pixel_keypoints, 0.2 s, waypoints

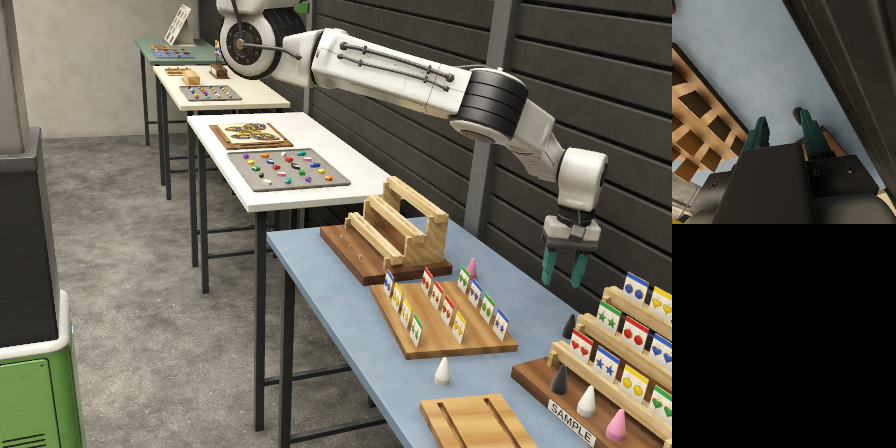R 446 108 1280, -6 92 39, 99 9 -6, 46. Base. Camera 671, 5 -92 -38

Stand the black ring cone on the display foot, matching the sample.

R746518482716600484751606481 B500500500
